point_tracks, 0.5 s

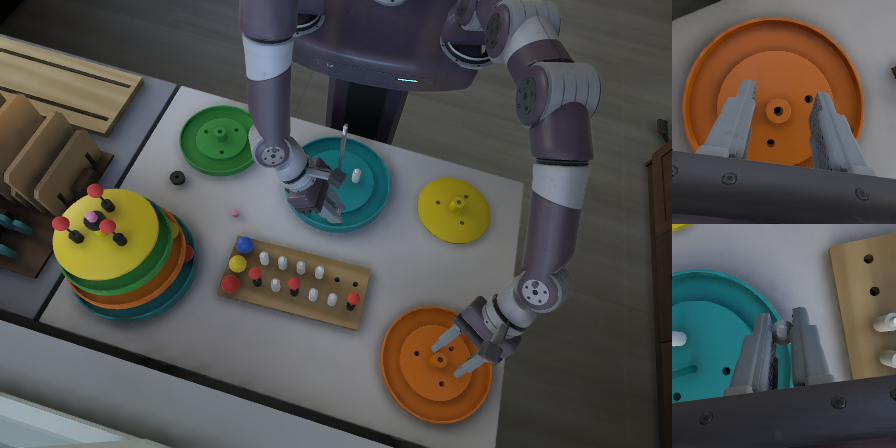R 0 -24 873, 49 50 72, -25 87 -43, 16. L 206 237 766, -46 65 61, -64 -71 28, 46. Base. Camera 887, 8 -43 -90
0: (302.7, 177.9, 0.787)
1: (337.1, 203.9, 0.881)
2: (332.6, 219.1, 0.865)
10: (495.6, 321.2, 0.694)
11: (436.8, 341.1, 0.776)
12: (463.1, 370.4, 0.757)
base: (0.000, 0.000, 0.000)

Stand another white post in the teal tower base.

0: (294.8, 146.1, 0.841)
1: (327.5, 174.8, 0.934)
2: (324.1, 185.8, 0.921)
10: (495.5, 321.0, 0.694)
11: (436.8, 341.0, 0.775)
12: (463.0, 370.2, 0.757)
